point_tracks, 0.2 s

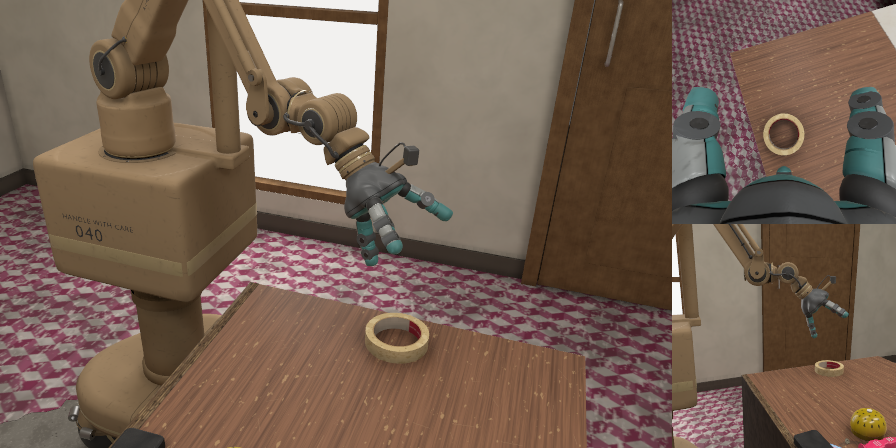R 101 19 930, 53 85 -7, -83 50 -25, 133, tips 0 -80 120, 70 40 120, -69 40 120. Camera 639, 2 -89 -46
0: (359.3, 170.1, 0.938)
1: (439.5, 211.3, 0.949)
2: (359.6, 260.9, 0.911)
3: (0.000, -0.080, 0.120)
4: (0.070, 0.040, 0.120)
5: (-0.069, 0.040, 0.120)

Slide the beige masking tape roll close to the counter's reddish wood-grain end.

done
